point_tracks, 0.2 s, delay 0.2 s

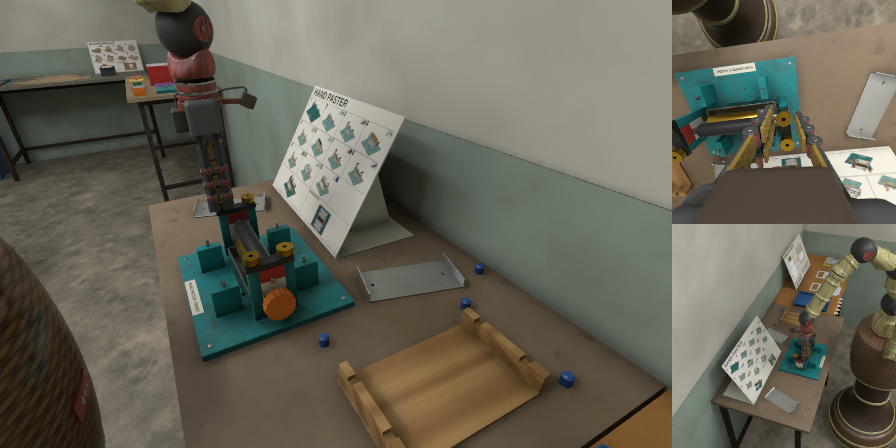R -220 -54 709, 3 87 49, -37 -45 81, 32. Base. Camera 433, -3 -87 -49
0: (204.9, 130.9, 0.650)
1: (219.6, 199.7, 0.688)
2: (216.3, 189.1, 0.731)
base: (0.000, 0.000, 0.000)

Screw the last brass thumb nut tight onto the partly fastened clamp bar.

0: (205.0, 130.9, 0.650)
1: (224.8, 198.4, 0.693)
2: (211.1, 190.4, 0.726)
